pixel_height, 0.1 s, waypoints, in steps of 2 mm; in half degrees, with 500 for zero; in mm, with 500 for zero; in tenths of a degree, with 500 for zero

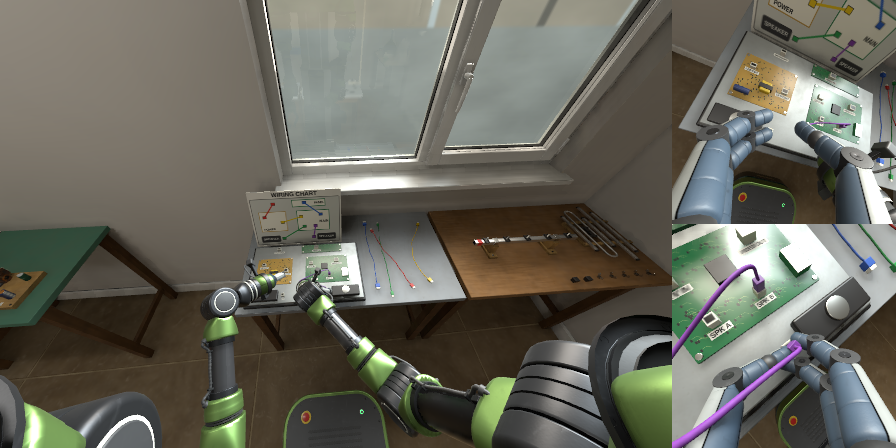R -50 859 409, 41 84 36, 85 -20 -49, 0, tips 0 1 139, 12 16 149, -12 -2 142. L -225 713 387, 1 78 62, 93 -23 28, 23, tips 0 20 145, 12 -20 147, -12 -20 147. Base. Camera 1668, 0 74 67, 100 0 0

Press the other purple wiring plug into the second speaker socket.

R323292399499500500500t500518489i500467483m500488492 L271277477500500500499t500500500i500500500m500500500 B500501500
